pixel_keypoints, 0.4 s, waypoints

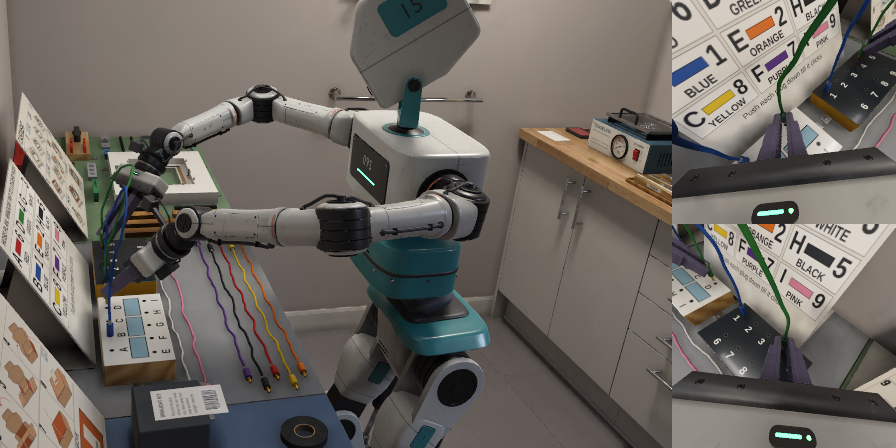R -521 23 1744, -47 84 -28, -82 -30 49, 11. L -442 128 1512, -74 50 46, 32 -34 88, 10. Base. Camera 840, 10 -92 -39

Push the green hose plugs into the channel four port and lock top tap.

R299460504275528507268523503 L314565505279606502274612507 B500500500
